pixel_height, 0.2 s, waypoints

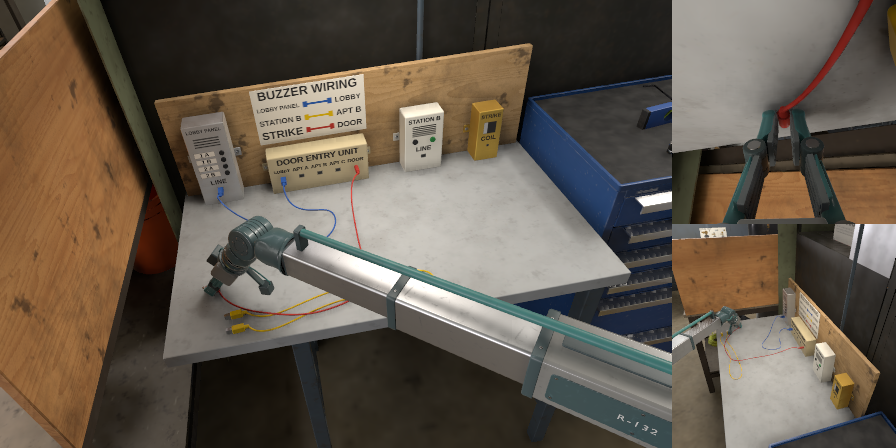R -355 804 745, -59 79 20, -32 0 -95, 11. Base. Camera 824, -6 65 76, 100 9 0

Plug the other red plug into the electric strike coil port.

R213279035500500500489 B499500500
